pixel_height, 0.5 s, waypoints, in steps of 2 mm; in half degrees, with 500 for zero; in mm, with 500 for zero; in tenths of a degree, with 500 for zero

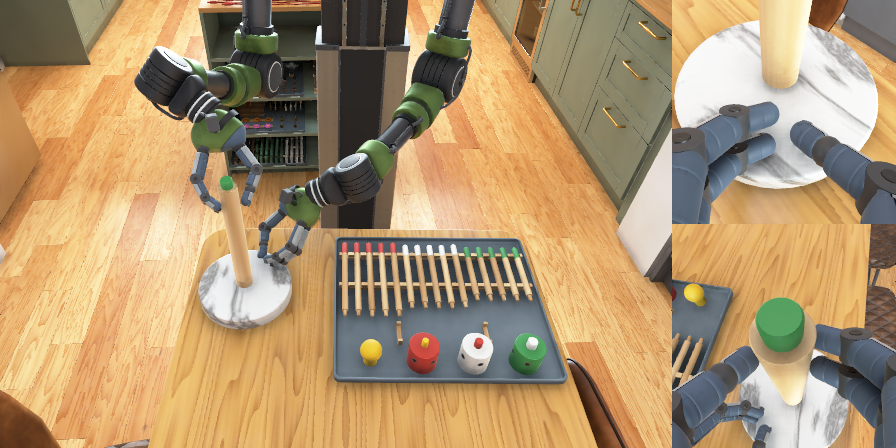R -175 573 654, 20 66 -72, -96 -1 -27, 32, tips 0 -25 145, 12 24 146, -12 24 147. L -133 762 704, -56 56 -61, -73 1 68, 8, tips 0 13 145, 12 -12 147, -12 -12 147. Base. Camera 1762, 0 69 72, 100 0 0

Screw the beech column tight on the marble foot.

R229200594501508499478t500521492i500483495m500482495 L269259492503500499510t500501501i500499500m500482506 B500500500
